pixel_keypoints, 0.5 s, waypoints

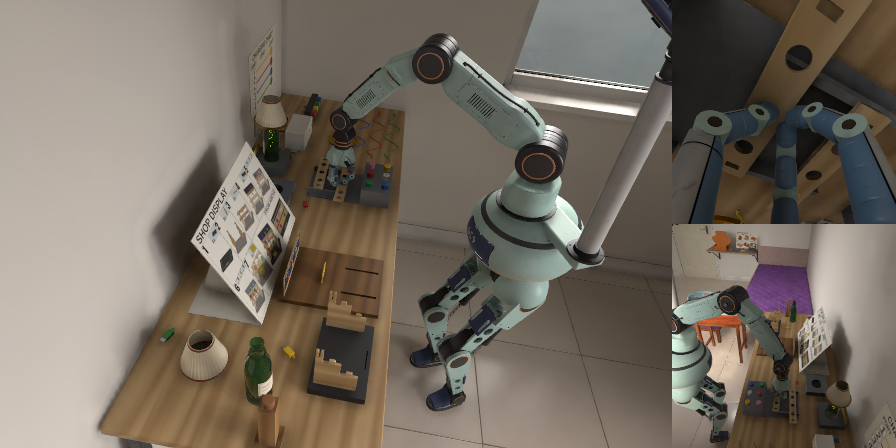R 8 -144 1585, -8 74 66, -98 -17 8, 3, tips 0 -12 146, 6 6 144, -5 6 145. Base. Camera 971, 9 -75 -66

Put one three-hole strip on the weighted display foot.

R505386492504431492500430492t500516491i487491491m514489489 B500500500
